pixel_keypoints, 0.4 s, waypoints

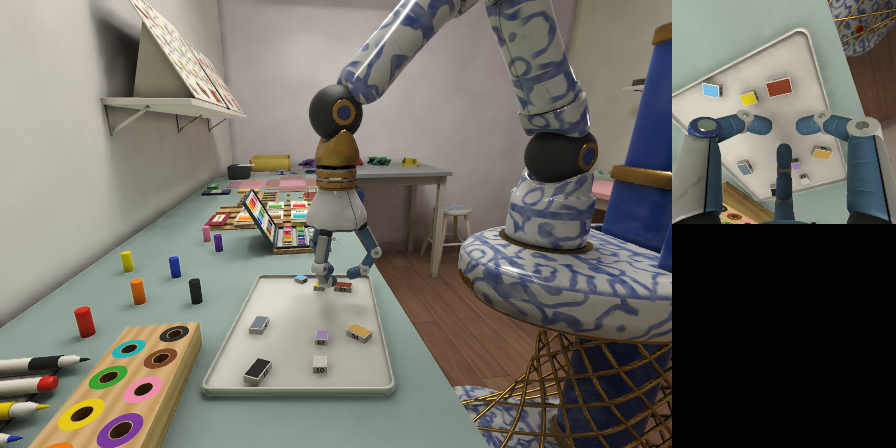R 2 88 515, 1 96 29, 59 23 -77, 30, tips 0 -23 133, 20 11 133, -20 12 133. Base. Camera 277, 0 -96 -29

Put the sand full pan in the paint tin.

R519517330504633333532650349t500500500i500500500m500500500 B500500500
